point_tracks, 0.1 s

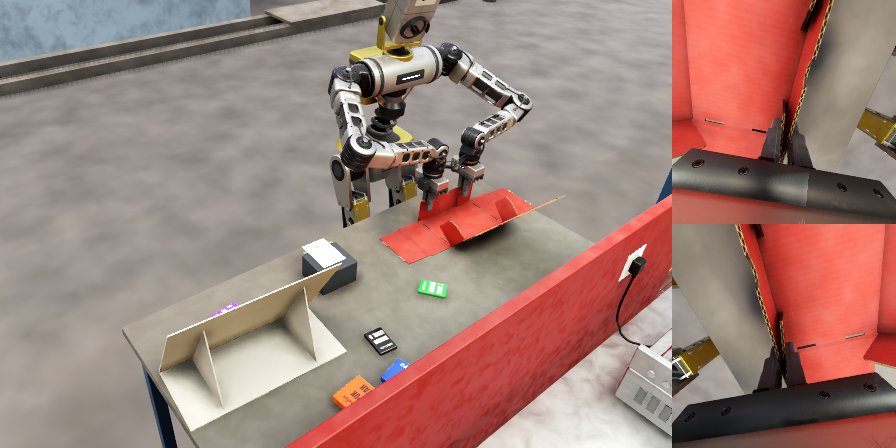R 303 -61 1897, -4 81 59, 56 50 -66, 8. L 438 -111 1973, -2 81 59, -57 -50 65, 10. Base. Camera 1117, 3 -81 -59
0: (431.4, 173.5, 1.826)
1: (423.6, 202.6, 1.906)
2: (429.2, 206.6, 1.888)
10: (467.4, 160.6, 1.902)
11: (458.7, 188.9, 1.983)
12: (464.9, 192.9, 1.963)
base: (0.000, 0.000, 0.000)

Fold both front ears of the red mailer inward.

0: (434.6, 173.6, 1.826)
1: (422.9, 199.8, 1.919)
2: (436.6, 209.6, 1.875)
10: (469.3, 161.0, 1.898)
11: (456.3, 186.7, 1.992)
12: (470.7, 196.1, 1.946)
